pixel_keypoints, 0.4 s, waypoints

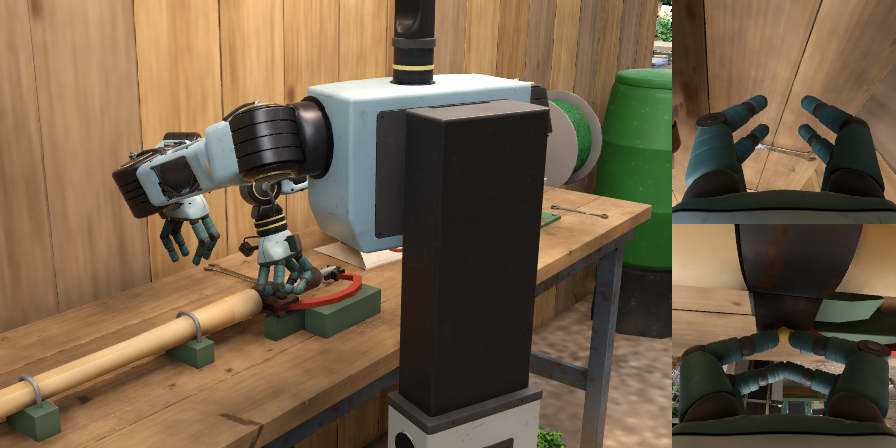R -80 144 1585, 27 96 10, 56 -24 79, 7, tips 19 -12 106, 19 12 106, -19 5 106, -19 -4 106. L -298 62 1730, 2 95 30, -91 -11 39, 34, tips 19 25 131, 19 -25 131, -19 -25 131, -19 25 131. Base. Camera 681, 0 -96 -30

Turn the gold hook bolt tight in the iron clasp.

R441524504448619500458616494t500515488i500478479m500480477r500521477 L351460500342541501367546500t500500500i500499500m500500500r500500500 B500500500
